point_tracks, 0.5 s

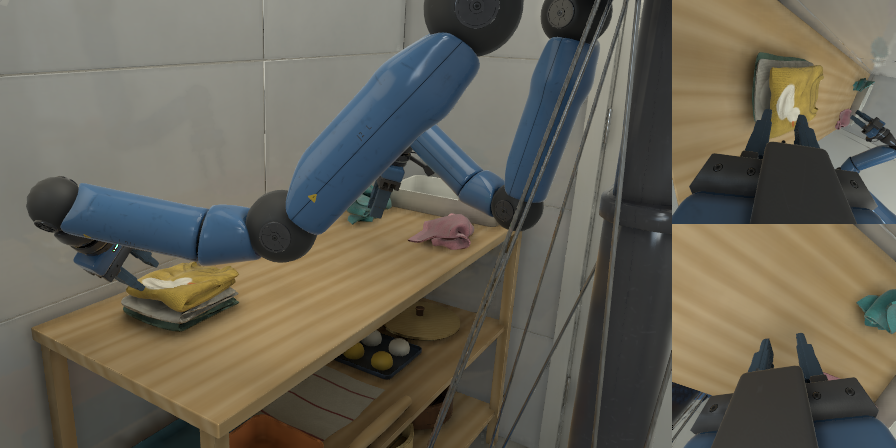R 93 -37 1491, -29 86 42, -6 -45 89, 35. L -327 81 1068, 28 49 83, 42 -84 35, 35. Base. Camera 526, 2 -95 -31
0: (391.1, 161.1, 1.441)
1: (375.9, 212.3, 1.467)
2: (373.1, 202.2, 1.516)
10: (98.7, 237.8, 0.969)
11: (149.1, 257.2, 1.078)
12: (132.0, 285.3, 1.058)
base: (0.000, 0.000, 0.000)

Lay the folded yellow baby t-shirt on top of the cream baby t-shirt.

0: (391.0, 161.2, 1.441)
1: (375.9, 212.4, 1.467)
2: (373.0, 202.2, 1.516)
10: (117.4, 212.7, 0.972)
11: (155.2, 246.1, 1.078)
12: (133.8, 270.1, 1.051)
